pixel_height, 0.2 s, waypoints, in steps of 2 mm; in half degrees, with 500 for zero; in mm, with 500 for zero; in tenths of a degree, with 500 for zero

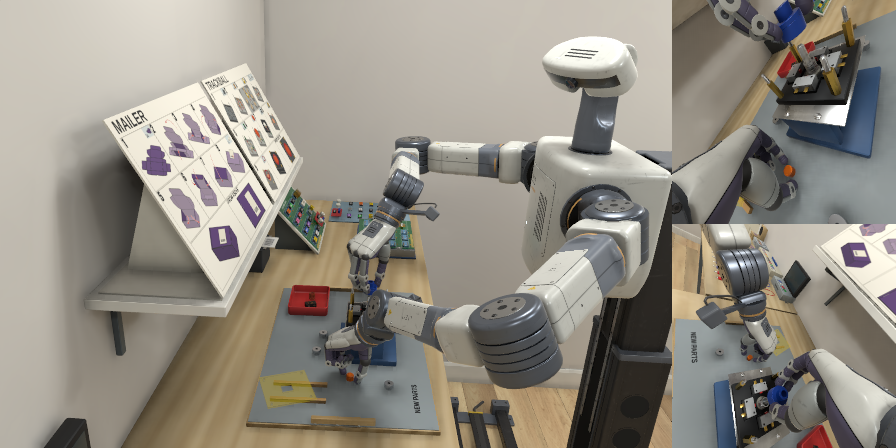R 87 560 1095, 0 100 -1, -75 0 -66, 22, tips 16 28 125, 24 64 126, 7 65 125, -10 42 58, -22 41 52. L 45 702 969, 0 100 0, 71 0 -70, 13, tips 15 -27 124, 15 -67 125, 7 -43 74, -10 -40 66, -21 -39 60. Base. Camera 1579, 1 36 93, 100 -2 0

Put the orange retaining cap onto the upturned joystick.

R369283510500500500485t500508498i500496499m500497499r500500500l500500501 L349372438500500500494t500496500i500504500m500500500r500500500l501500499
